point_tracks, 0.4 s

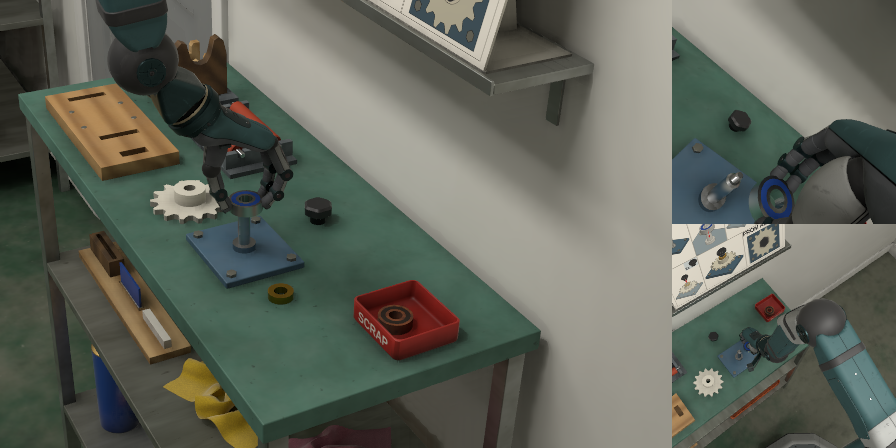R -112 -31 1372, -1 85 52, 92 -19 33, 33, tips 16 24 124, 24 72 125, 6 72 125. Camera 789, 3 -86 -52
0: (240.2, 109.0, 1.309)
1: (222.9, 201.8, 1.363)
2: (264.4, 193.6, 1.381)
3: (0.016, 0.024, 0.124)
4: (0.024, 0.072, 0.125)
5: (0.006, 0.072, 0.125)

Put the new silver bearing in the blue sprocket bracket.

0: (238.5, 95.0, 1.340)
1: (227.6, 185.5, 1.396)
2: (256.2, 179.0, 1.410)
3: (0.018, 0.047, 0.117)
4: (0.023, 0.059, 0.122)
5: (0.006, 0.060, 0.121)
